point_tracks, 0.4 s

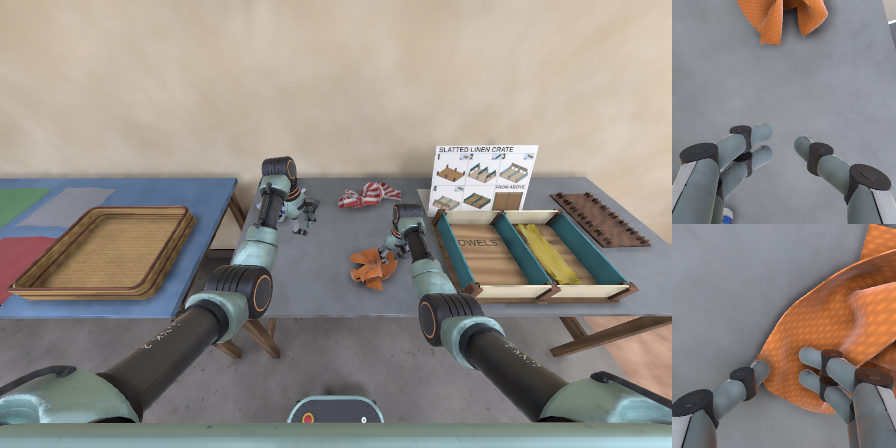R 209 128 846, -2 67 74, -98 13 -14, 26, tips 0 -22 145, 12 22 147, -12 21 147. L -98 14 761, 22 66 72, -34 74 -58, 19, tips 0 18 146, 12 -18 146, -12 -18 147. Base. Head 0 48. Camera 733, 0 -67 -74
0: (397.5, 237.1, 0.757)
1: (396.1, 256.0, 0.849)
2: (384.6, 257.8, 0.843)
3: (0.000, -0.022, 0.145)
4: (0.012, 0.022, 0.147)
5: (-0.012, 0.021, 0.147)
10: (293.7, 201.3, 0.674)
11: (303.7, 231.4, 0.749)
12: (308.4, 222.9, 0.772)
13: (0.000, 0.018, 0.146)
14: (0.012, -0.018, 0.146)
15: (-0.012, -0.018, 0.147)
base: (0.000, 0.000, 0.000)
head: (-0.001, 0.838)

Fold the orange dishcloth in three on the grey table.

0: (396.9, 237.7, 0.757)
1: (392.1, 257.0, 0.848)
2: (387.1, 257.8, 0.845)
3: (0.000, 0.005, 0.134)
4: (0.012, 0.000, 0.139)
5: (-0.012, -0.001, 0.139)
10: (293.8, 201.3, 0.675)
11: (303.7, 231.4, 0.750)
12: (308.4, 222.9, 0.772)
13: (0.000, 0.019, 0.146)
